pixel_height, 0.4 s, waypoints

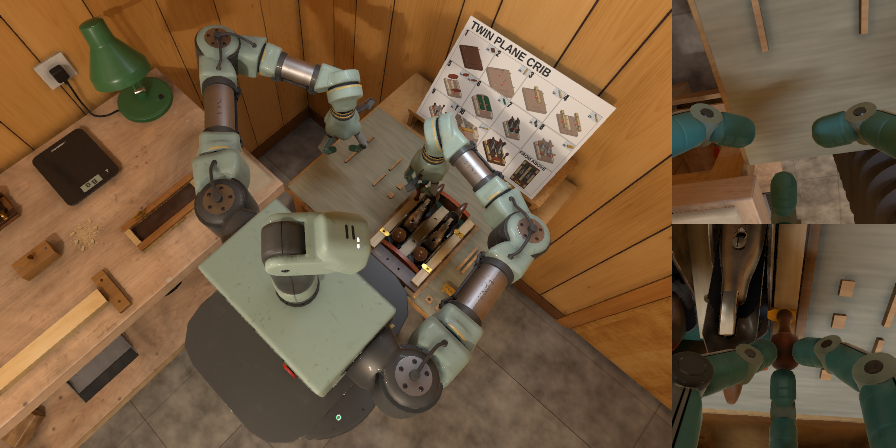R 232 1022 544, 0 100 0, -36 0 93, 13, tips 0 -14 147, 13 8 147, -13 7 147. L 16 1003 654, 0 100 0, 91 0 -41, 40, tips 0 28 133, 24 -14 132, -24 -14 133. Base. Camera 1153, 0 92 39, 100 0 0

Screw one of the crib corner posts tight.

R422183136500446500487t500501500i492496496m506497498 L341145150500500500499t500500500i500500500m501501500 B500500500
